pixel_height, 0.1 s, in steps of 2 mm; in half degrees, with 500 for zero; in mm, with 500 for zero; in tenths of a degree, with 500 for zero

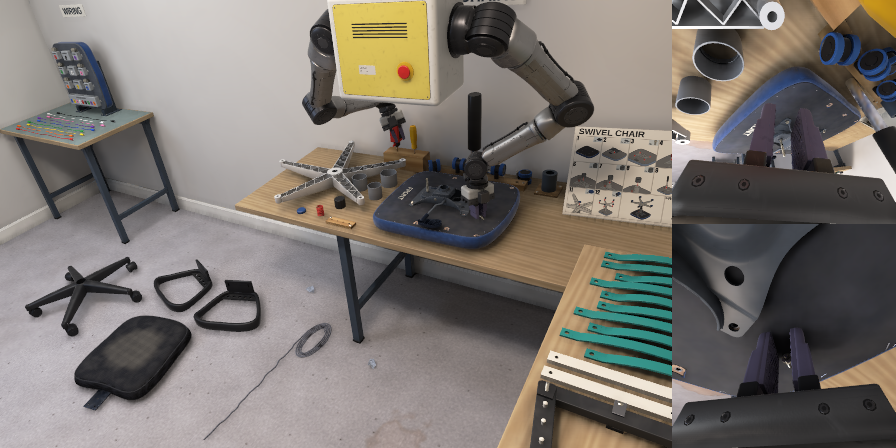R 356 926 1482, 2 100 -6, 95 0 30, 16. L 148 811 1937, 27 91 -30, 96 -29 -1, 20. Base. Camera 1640, -7 52 85, 99 14 0

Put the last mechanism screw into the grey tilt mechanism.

R478212356499499500494 L399137414 B500500500
